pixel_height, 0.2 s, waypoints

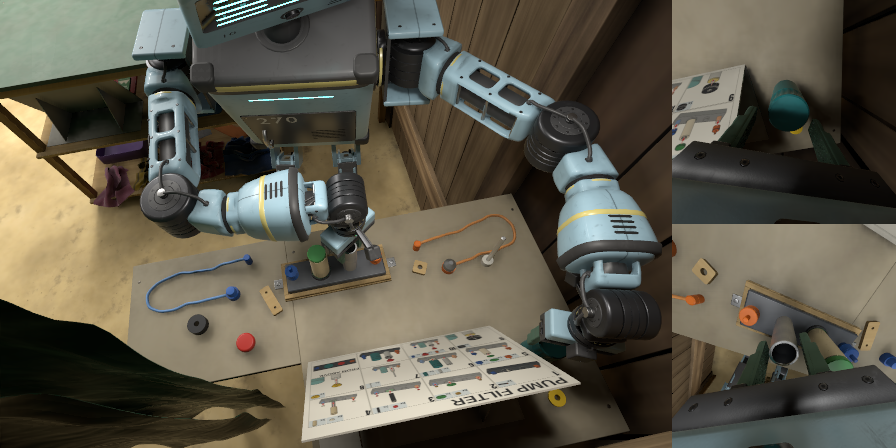R -13 764 355, 0 100 -1, -69 -1 -72, 43. L 376 762 147, 2 100 0, 97 -2 -24, 73. Base. Camera 889, -5 87 48, 100 6 0

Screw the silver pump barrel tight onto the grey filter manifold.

R348249125500441500500 L554343127 B500500500
